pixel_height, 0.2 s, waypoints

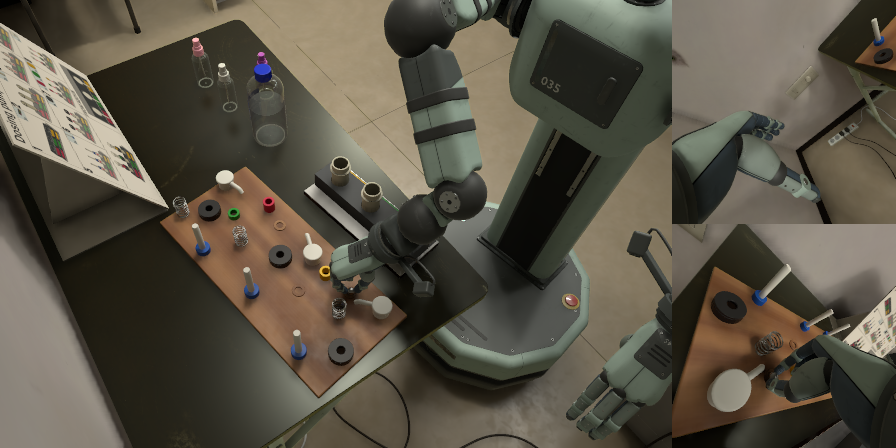R 34 802 414, 0 100 0, -100 0 -6, 3, tips 13 27 104, 13 48 105, 6 37 60, -8 34 53. L 311 612 193, 0 100 0, 73 0 69, 81, tips 13 10 103, 18 -89 104, 3 -89 105, -11 -90 102. Base. Camera 827, 1 83 56, 100 -1 0

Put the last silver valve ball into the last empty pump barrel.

R350283040499491499497t501503499i500497499m500500500r500500500 L601385215500500500500 B500500500
